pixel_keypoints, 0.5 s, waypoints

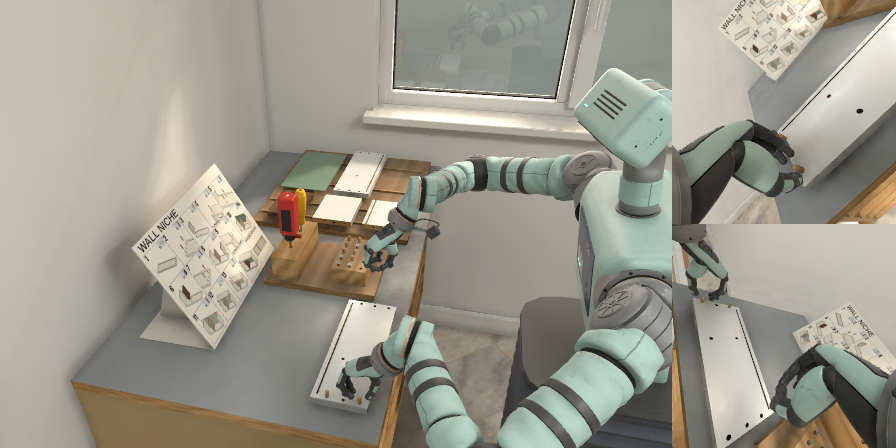R 99 107 1267, 2 86 52, -97 15 -21, 0, tips 15 33 90, 16 44 91, 5 37 57. L 48 336 1101, 1 85 53, 97 12 -22, 20, tips 13 -23 104, 20 -55 105, 5 -56 105. Base. Camera 912, -2 -85 -52

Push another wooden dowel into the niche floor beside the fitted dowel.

R543502500547567501537570499t500502499i500499499m500500500 L517677498529746497506740498t500500500i500500500m500500500 B500500500
